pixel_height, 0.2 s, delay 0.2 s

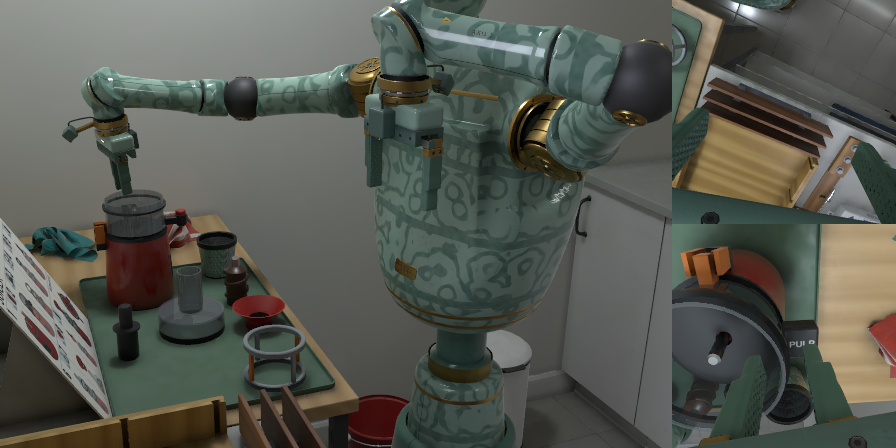R -446 535 1678, 8 99 8, -54 -3 84, 30. L 89 341 1065, 0 100 0, 55 0 -84, 110. Base. Camera 775, 0 35 94, 100 -1 0

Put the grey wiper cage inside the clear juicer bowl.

R134173276500502501500 L400188434 B500500500
